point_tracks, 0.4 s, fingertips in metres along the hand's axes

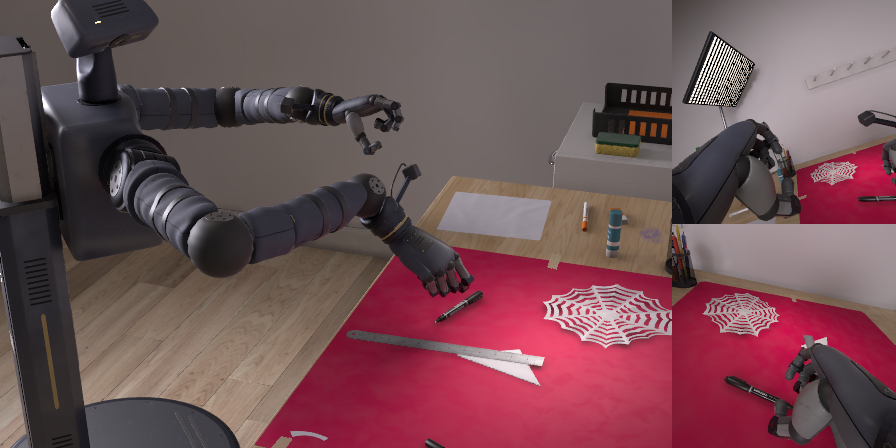R 190 110 1770, 29 73 62, 74 24 -63, 17, tips 17 24 107, 17 69 108, 6 43 74, -10 40 66, -22 39 59. L 103 -158 1956, 58 76 -30, -63 65 43, 21, tips 17 -22 106, 17 -72 108, 6 -44 75, -10 -40 66, -22 -39 59. Camera 885, -2 -91 -41
0: (429.6, 236.7, 1.696)
1: (437.4, 284.5, 1.782)
2: (454.9, 290.4, 1.759)
3 thumb: (0.017, 0.024, 0.107)
4 index: (0.017, 0.069, 0.108)
5 middle: (0.006, 0.043, 0.074)
6 ring: (-0.010, 0.040, 0.066)
7 little: (-0.022, 0.039, 0.059)
10: (352.4, 93.6, 1.992)
11: (382.4, 147.0, 1.965)
12: (396.8, 132.0, 1.947)
13 thumb: (0.017, -0.022, 0.106)
14 index: (0.017, -0.072, 0.108)
15 middle: (0.006, -0.044, 0.075)
16 ring: (-0.010, -0.040, 0.066)
17 little: (-0.022, -0.039, 0.059)

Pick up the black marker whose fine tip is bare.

0: (436.6, 242.1, 1.726)
1: (438.9, 291.9, 1.808)
2: (456.3, 298.4, 1.785)
5 middle: (0.006, 0.044, 0.074)
7 little: (-0.022, 0.039, 0.060)
10: (359.6, 94.2, 1.972)
11: (390.6, 148.6, 1.951)
12: (404.0, 133.9, 1.928)
13 thumb: (0.017, -0.021, 0.107)
14 index: (0.017, -0.073, 0.108)
16 ring: (-0.010, -0.040, 0.065)
17 little: (-0.021, -0.039, 0.059)
